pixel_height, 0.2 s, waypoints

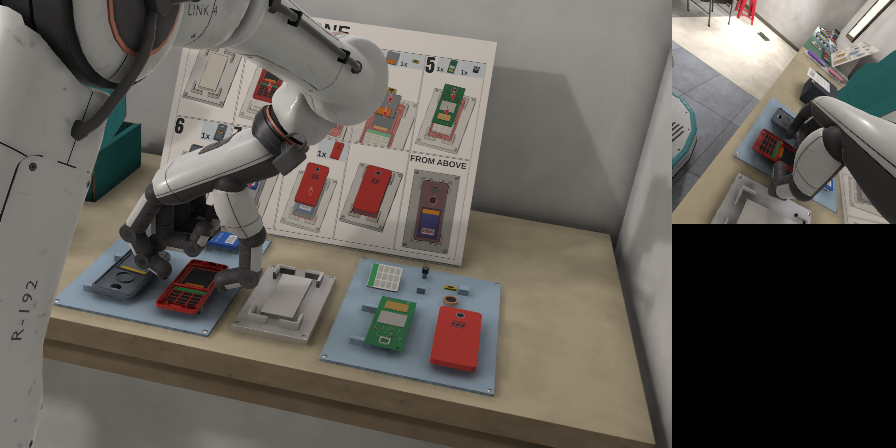R -116 470 814, -2 100 -1, -98 -1 21, 30, tips 22 30 156, 23 102 158, 9 62 105, -14 57 94, -30 55 85. Base. Camera 486, 4 42 91, 100 -10 0

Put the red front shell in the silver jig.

R192286011501500499500t500500500i500500500m500500500r500500500l500500501 B500500500
